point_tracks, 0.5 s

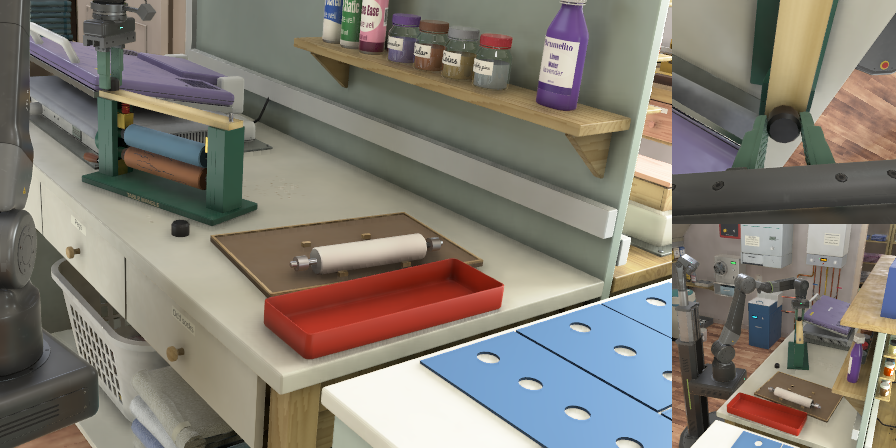R -444 -282 1704, -7 93 35, -34 31 -89, 30. Camera 570, 7 -93 -35
0: (108.7, 18.0, 1.662)
1: (117.0, 77.9, 1.727)
2: (102.5, 82.1, 1.682)

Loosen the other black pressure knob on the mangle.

0: (109.4, 17.9, 1.661)
1: (103.1, 76.9, 1.724)
2: (117.8, 82.9, 1.683)
